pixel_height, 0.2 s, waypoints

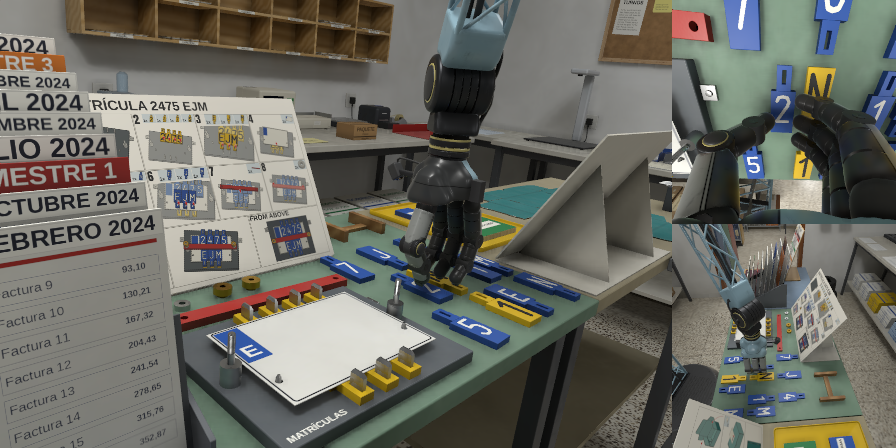R 177 291 774, 1 100 0, 73 0 69, 23, tips 0 -24 176, 30 22 178, 0 22 178, -30 22 178. Base. Camera 335, 3 29 96, 100 -9 0

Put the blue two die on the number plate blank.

R430272035500500500499t500500500i500500500m500499500r500500500
